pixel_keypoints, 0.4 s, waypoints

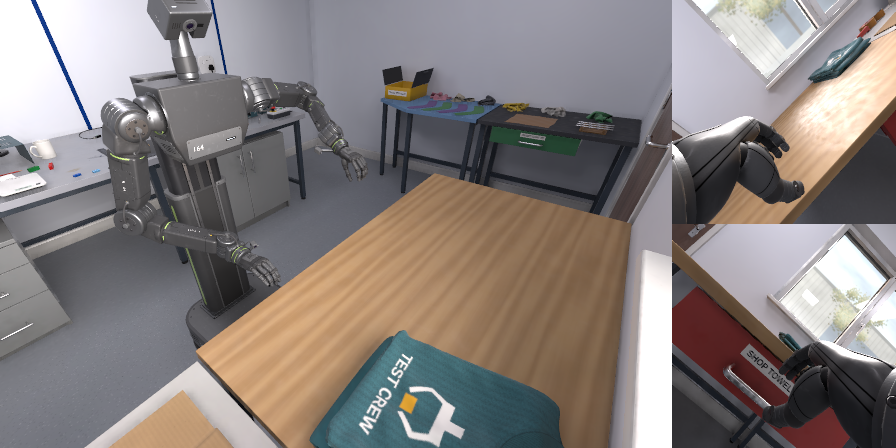R -197 179 988, 54 84 7, 59 -32 -74, 44, tips 13 11 105, 18 68 106, 4 68 105, -11 68 102, -23 70 92. L 69 -168 1164, 27 93 26, -58 -6 81, 40, tips 12 -13 104, 18 -66 105, 3 -65 105, -11 -66 102, -23 -67 92. Base. Camera 1412, -3 -84 -54

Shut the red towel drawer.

R401523484418575495430566489t500493500i500507500m500506500r500507500l500506500 L509382500514431496522430504t500500500i500500500m500500500r500500500l500500500 B500500500
